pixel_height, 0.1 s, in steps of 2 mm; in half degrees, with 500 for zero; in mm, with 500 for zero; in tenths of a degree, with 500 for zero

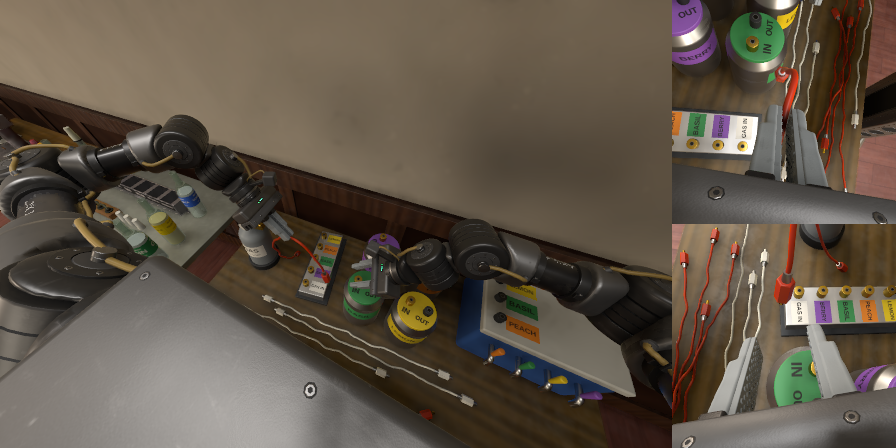R 53 527 264, -61 75 26, 14 -22 96, 37. L -126 453 342, 59 76 -27, -39 -2 -92, 6. Base. Camera 1611, 0 77 64, 100 0 0

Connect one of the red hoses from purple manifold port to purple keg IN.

R352276533487516497500 L285233579500500500501 B500500500
